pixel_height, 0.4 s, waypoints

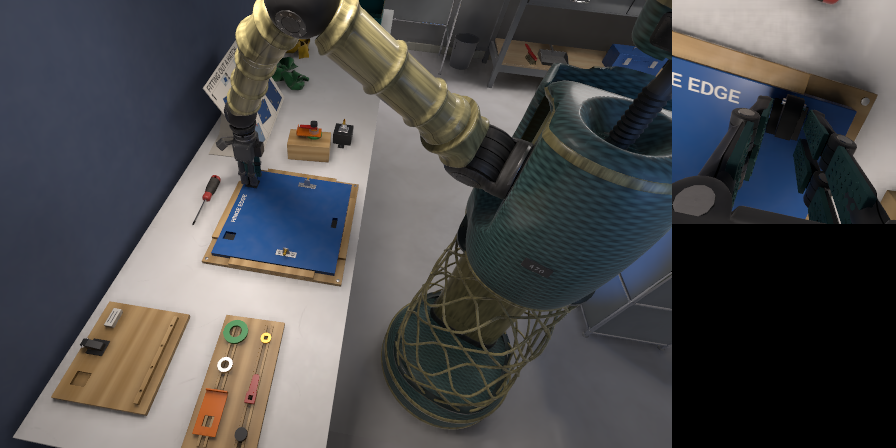R -230 806 863, 0 100 -1, 16 1 99, 32. Base. Camera 873, 4 77 64, 100 -5 0

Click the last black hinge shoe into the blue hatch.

R234183096500500500522 B500500500
